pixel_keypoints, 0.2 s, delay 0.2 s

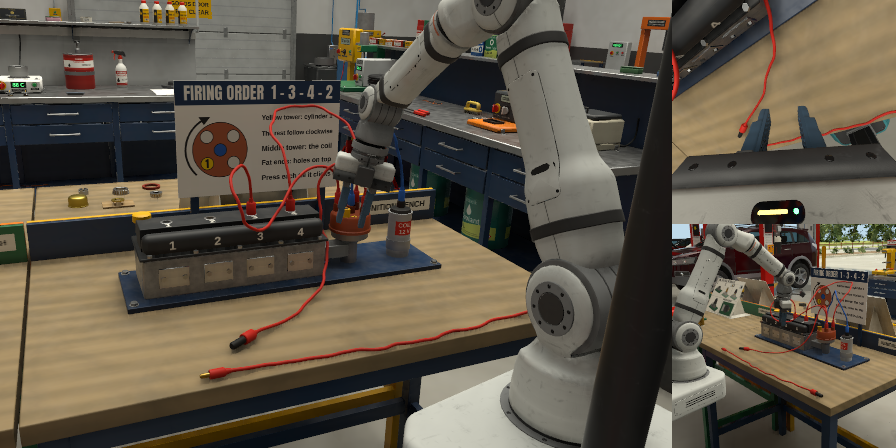R 29 -10 1178, -25 93 28, 97 23 9, 33. Base. Camera 559, 4 -95 -32

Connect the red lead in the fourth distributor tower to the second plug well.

R511420493480505472507517464
